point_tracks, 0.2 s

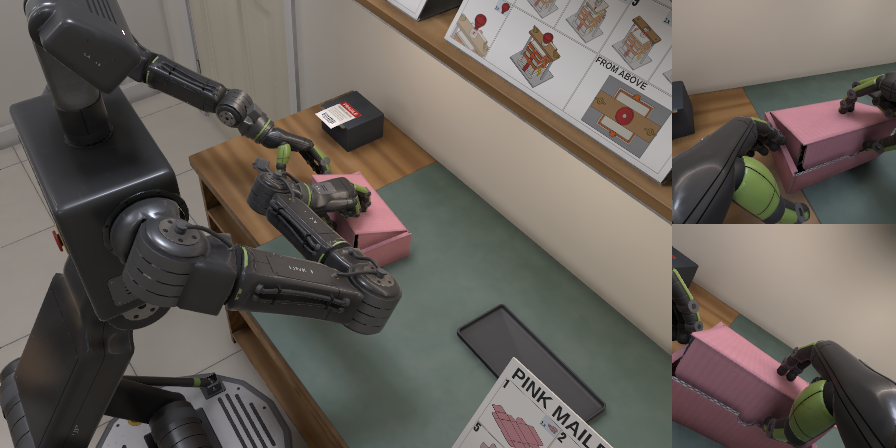R 22 -20 1405, 33 52 79, 82 -57 3, 53, tips 15 12 124, 24 80 126, 6 81 125, -10 41 61, -22 40 56. L -65 -88 1500, 26 96 10, -92 28 -26, 78, tips 15 -1 124, 21 -94 125, 4 -93 125, -12 -94 122, -28 -95 107. Base. Camera 1893, -1 -70 -72
0: (325.6, 179.5, 1.311)
1: (330.8, 223.3, 1.404)
2: (360.3, 203.0, 1.406)
3: (0.015, 0.012, 0.124)
4: (0.024, 0.080, 0.126)
5: (0.006, 0.081, 0.125)
6: (-0.010, 0.041, 0.061)
7: (-0.022, 0.040, 0.056)
10: (290.6, 129.0, 1.488)
11: (284.2, 188.4, 1.487)
12: (326.0, 176.7, 1.513)
13: (0.015, -0.001, 0.124)
14: (0.021, -0.094, 0.125)
15: (0.004, -0.093, 0.125)
16: (-0.012, -0.094, 0.122)
17: (-0.028, -0.095, 0.107)
base: (0.000, 0.000, 0.000)

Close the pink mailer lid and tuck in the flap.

0: (326.3, 179.6, 1.312)
1: (334.2, 221.3, 1.405)
2: (357.5, 205.4, 1.407)
3: (0.015, 0.019, 0.124)
4: (0.024, 0.076, 0.126)
5: (0.006, 0.076, 0.125)
6: (-0.010, 0.042, 0.060)
7: (-0.022, 0.041, 0.054)
10: (291.7, 132.4, 1.494)
11: (283.1, 191.5, 1.492)
12: (325.9, 180.8, 1.521)
14: (0.015, -0.098, 0.125)
15: (0.005, -0.093, 0.126)
16: (-0.012, -0.093, 0.122)
17: (-0.027, -0.095, 0.107)
